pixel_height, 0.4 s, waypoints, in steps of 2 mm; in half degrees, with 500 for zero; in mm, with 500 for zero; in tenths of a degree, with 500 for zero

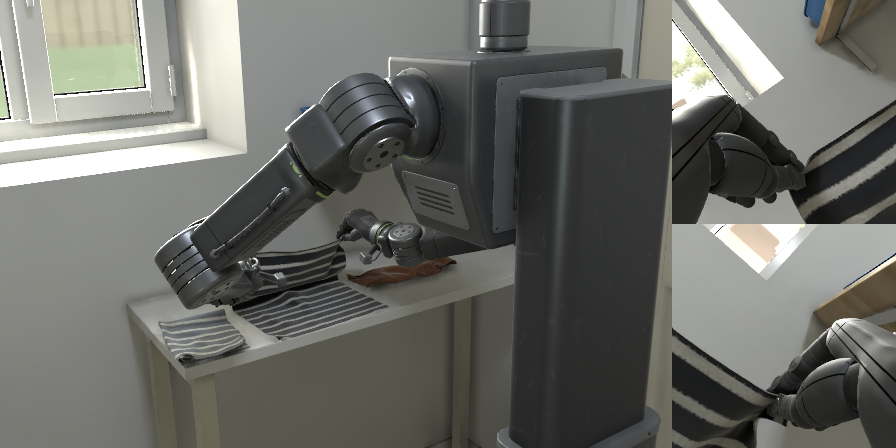R -3 481 1525, -50 58 64, -36 -81 46, 0, tips 10 36 104, 17 40 105, 1 40 107, -10 38 102, -23 40 92. L -200 481 1401, -10 58 81, 7 81 -58, 0, tips 14 -36 105, 18 -42 106, 6 -40 106, -11 -38 102, -23 -39 92. Base. Camera 1420, -1 29 96, 100 3 0

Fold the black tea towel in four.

R348250455498500500500t505522490i498487494m502491495r500500500l500501500 L252272455498504500500t502477490i498514494m497507495r500499500l500500500 B500500500
